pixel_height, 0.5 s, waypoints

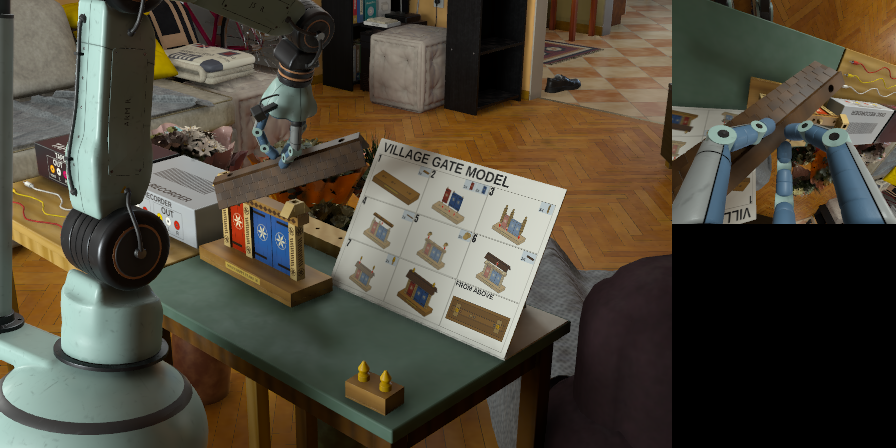R -105 518 1580, -21 95 22, -42 -29 86, 17, tips 0 -20 146, 8 5 142, -17 10 146. Base. Camera 812, 0 38 92, 100 1 0

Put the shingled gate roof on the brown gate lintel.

R263150277500556533485t500507497i500500500m506491496
